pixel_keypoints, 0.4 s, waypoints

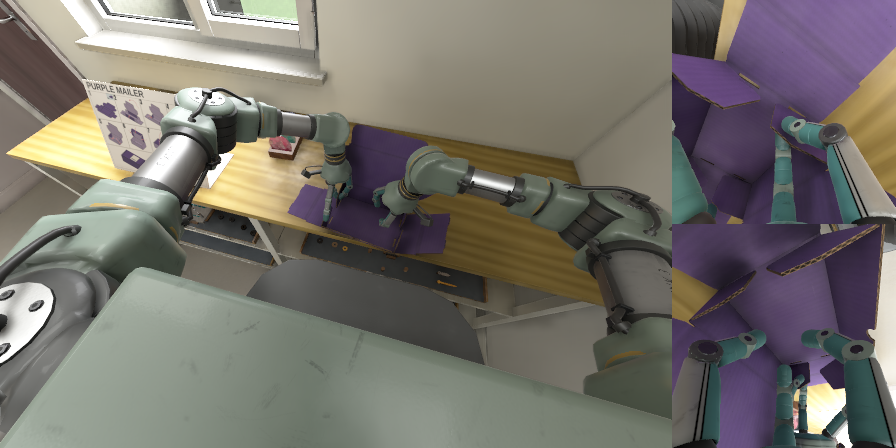R 147 -37 670, -17 30 94, -97 14 -22, 44, tips 0 -30 147, 26 15 146, -26 15 147. L 6 -93 753, 5 60 80, -66 -58 48, 68, tips 0 6 146, 96 -56 128, -8 -5 146. Base. Head 15 59. Camera 659, 0 -51 -86

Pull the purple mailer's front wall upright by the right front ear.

R578492414575505428550494452t500500500i500500500m500500500 L499414501493449496509466505t500493496i501499499m510510492 B500500500 E499500
